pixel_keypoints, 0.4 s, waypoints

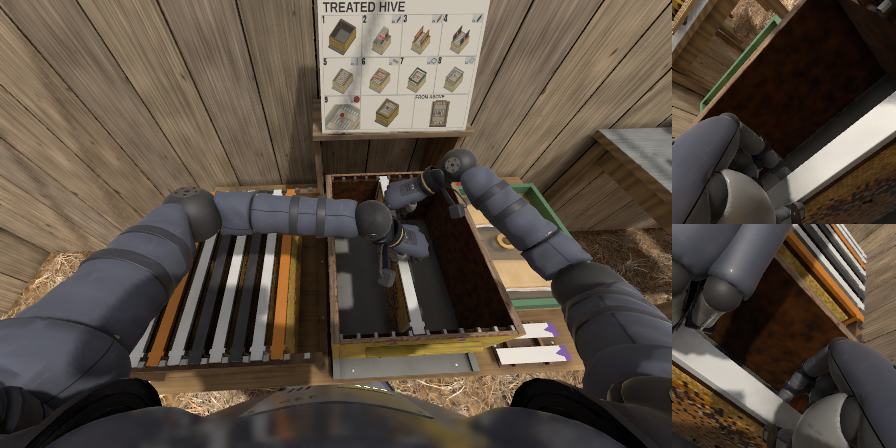R 164 -20 691, 0 47 88, -100 4 -2, 8, tips 16 32 124, 16 65 125, 6 45 63, -10 43 56, -22 42 51. L 169 93 610, -1 47 88, -100 4 -3, 9, tips 15 -31 124, 16 -64 125, 7 -45 62, -10 -43 56, -22 -42 51. Base. Head 0 54. Camera 803, 0 -58 -81

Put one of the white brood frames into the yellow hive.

R566453499559489499552489500t505531485i505469485m500500500r500500499l501499501 L580526501561555501569554501t503469486i506533483m500500500r500500500l500500500 B500500500
